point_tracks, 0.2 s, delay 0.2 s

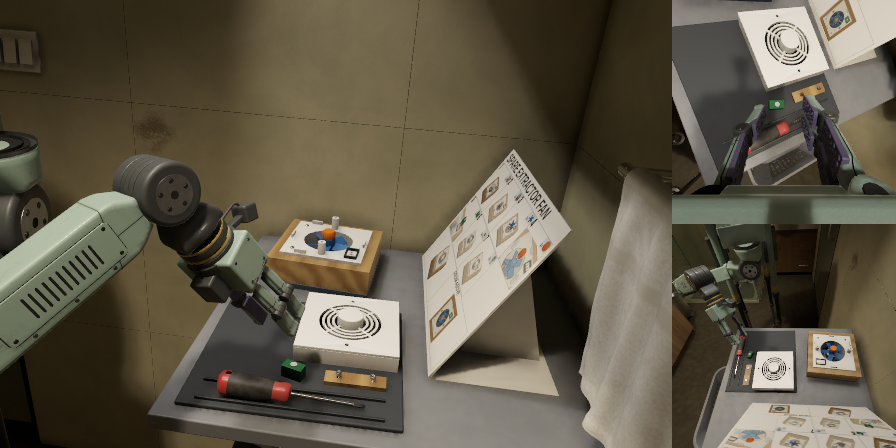R -84 120 719, 42 64 65, 85 -3 -52, 46. Base. Camera 522, 7 -92 -39
0: (222.6, 259.8, 0.641)
1: (252.9, 311.5, 0.736)
2: (292.2, 314.3, 0.702)
base: (0.000, 0.000, 0.000)

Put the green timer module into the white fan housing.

0: (277.5, 256.5, 0.690)
1: (268.0, 324.0, 0.761)
2: (309.6, 334.3, 0.735)
